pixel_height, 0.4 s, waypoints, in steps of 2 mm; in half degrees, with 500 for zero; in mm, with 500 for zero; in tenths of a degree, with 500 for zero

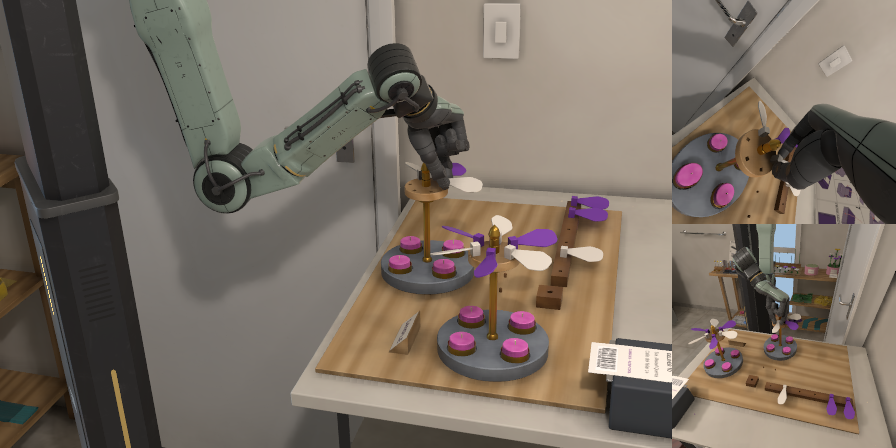R 156 569 1399, 27 96 -3, 35 -7 93, 2, tips 20 42 149, 21 71 150, 8 54 75, -14 51 67. Base. Camera 1622, -3 42 91, 100 6 0

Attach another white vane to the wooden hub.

R444174527500500500504t500497500i500502500m500500501r500500500 B500500500
